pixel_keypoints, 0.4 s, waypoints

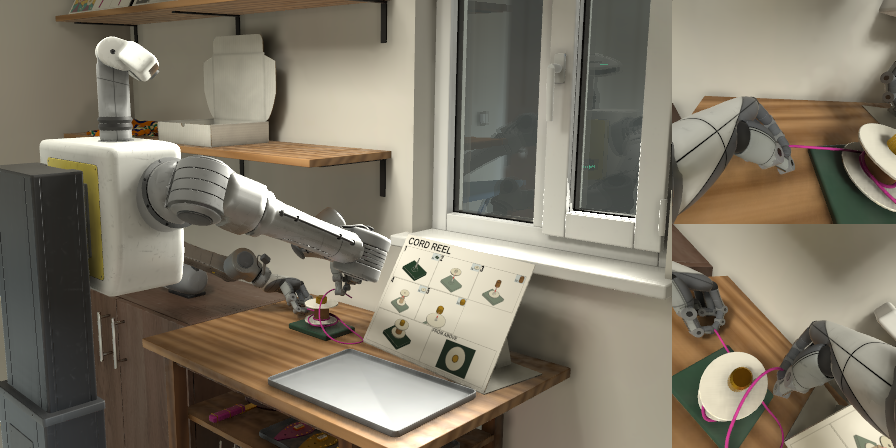R 22 188 2068, 1 98 17, 50 -16 85, 0, tips 19 45 123, 20 55 123, 7 48 67, -11 47 60. L -84 250 2195, 53 80 -29, -63 14 -77, 0, tips 19 -45 123, 20 -56 124, 7 -49 68, -11 -47 60. Base. Camera 673, -1 -98 -19

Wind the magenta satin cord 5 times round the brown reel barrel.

R493533525492598525495596526t502515494i503487493m500500500r500500500 L448578500t502486493i503514492m500500500r500501500 B500500500
